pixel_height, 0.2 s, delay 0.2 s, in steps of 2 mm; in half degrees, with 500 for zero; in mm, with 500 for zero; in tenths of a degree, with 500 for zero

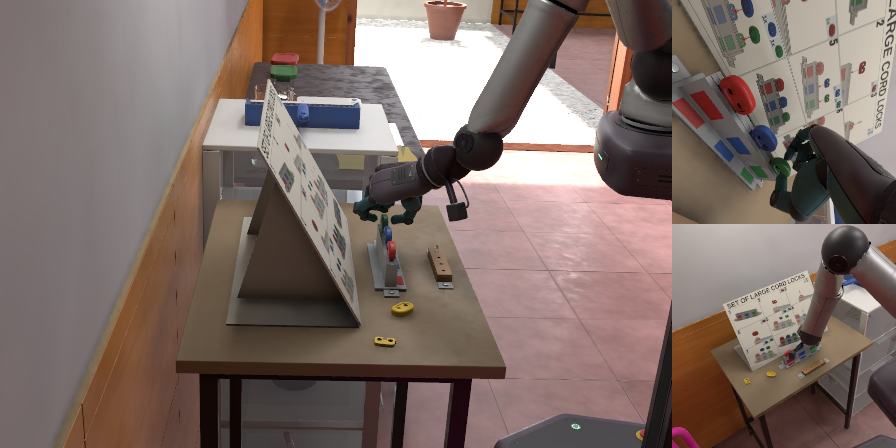R 105 537 1382, -8 82 57, -100 -7 -4, 11, tips 17 28 106, 18 65 108, 6 43 74, -10 41 64, -22 40 57. Base. Camera 1373, 2 37 93, 100 -4 0

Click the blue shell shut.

R382222418500500500501t500500500i501500500m500500500r500499501l500500502 B500500500
